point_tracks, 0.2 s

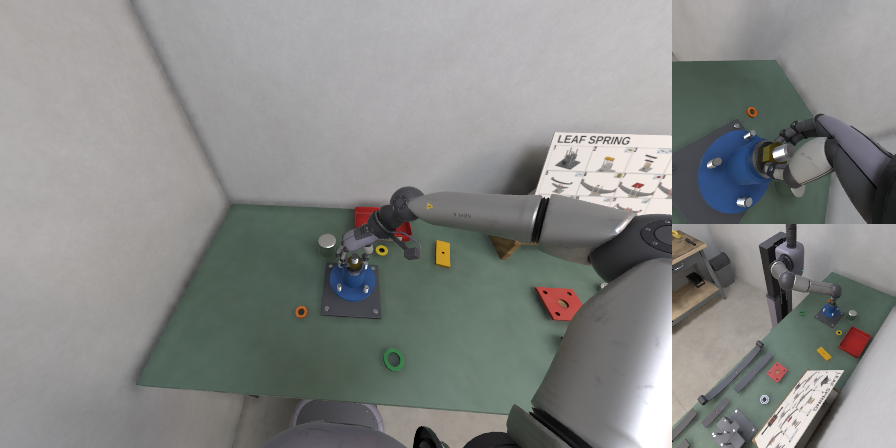R 46 92 562, 0 66 75, -100 6 -5, 24, tips 12 21 104, 20 58 105, 5 58 105, -9 34 50. Base. Head 4 49. Camera 645, 0 -66 -75
0: (357.1, 229.0, 0.473)
1: (362.2, 259.2, 0.564)
2: (344.7, 260.3, 0.561)
3: (0.012, 0.021, 0.104)
4: (0.020, 0.058, 0.105)
5: (0.005, 0.058, 0.105)
6: (-0.009, 0.034, 0.050)
base: (0.000, 0.000, 0.000)
head: (0.075, 0.849)

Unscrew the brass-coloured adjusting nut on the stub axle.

0: (357.3, 229.4, 0.472)
1: (359.3, 258.8, 0.564)
2: (347.9, 260.8, 0.560)
3: (0.015, 0.047, 0.094)
4: (0.018, 0.045, 0.102)
5: (0.004, 0.046, 0.101)
6: (-0.009, 0.035, 0.048)
